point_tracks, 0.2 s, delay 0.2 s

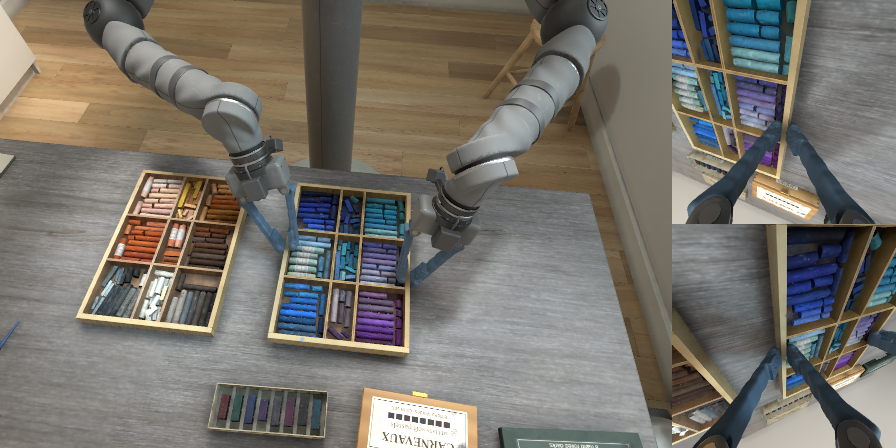R -92 34 789, 28 83 49, 96 -20 -22, 8. L 131 90 758, -29 69 66, 95 28 13, 8. Camera 720, 2 -54 -84
0: (261.7, 185.0, 0.730)
1: (278.3, 242.6, 0.792)
2: (292.5, 239.7, 0.786)
10: (438.6, 227.6, 0.679)
11: (415.2, 275.5, 0.760)
12: (400.8, 271.5, 0.757)

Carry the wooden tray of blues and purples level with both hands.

0: (262.1, 186.8, 0.736)
1: (280.7, 243.3, 0.797)
2: (290.6, 241.3, 0.792)
10: (438.3, 229.3, 0.684)
11: (412.8, 276.1, 0.765)
12: (402.5, 273.1, 0.762)
